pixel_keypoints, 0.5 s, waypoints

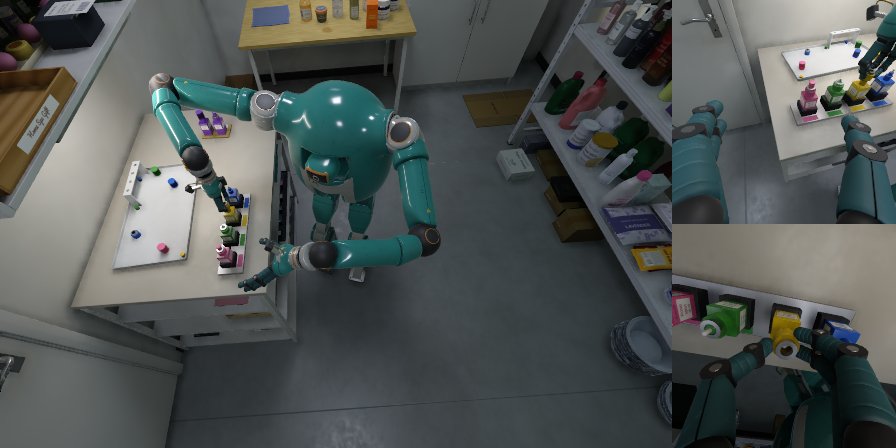R -398 -68 1118, 6 53 85, -29 -80 52, 20, tips 0 -19 145, 12 18 146, -12 19 147. L -231 112 897, -85 15 51, 20 -80 56, 126, tips 0 75 146, 12 -74 147, -12 -74 147. Base. Camera 1874, -5 -52 -85

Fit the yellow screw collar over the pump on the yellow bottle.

R375439504389475507389467500t500514494i500490497m500488496 L451551500427525499410591500t500499500 B500500500
